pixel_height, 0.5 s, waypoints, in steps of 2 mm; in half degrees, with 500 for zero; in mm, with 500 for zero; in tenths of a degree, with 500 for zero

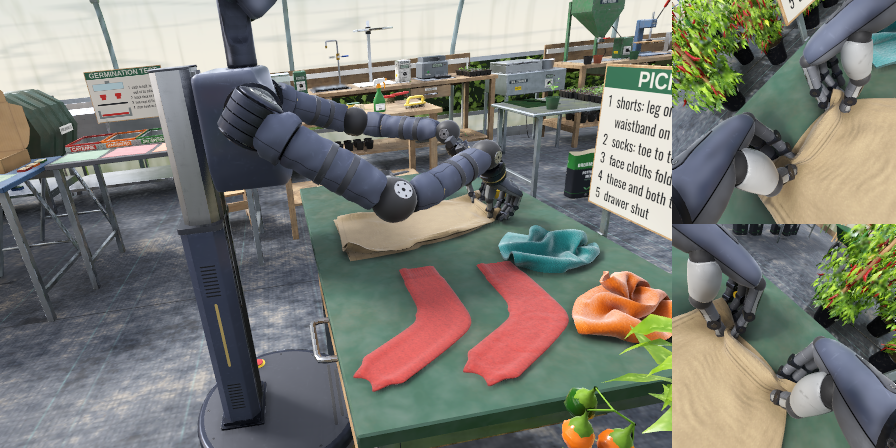R 397 479 1146, -14 98 16, 89 5 46, 3, tips 16 36 125, 22 58 127, 4 50 126, -12 47 122, -27 49 109. L 385 477 1262, -12 98 -19, -95 -5 32, 0, tips 18 -38 123, 22 -54 126, 3 -50 126, -13 -47 122, -28 -49 110. Base. Camera 1317, -3 38 92, 100 9 0

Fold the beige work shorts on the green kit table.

R493210423500500500497t504542478i497473488m501490493r500500500l500501500 L476196422500500500500t503465482i497522489m502511493r500499500l500500500 B500500499
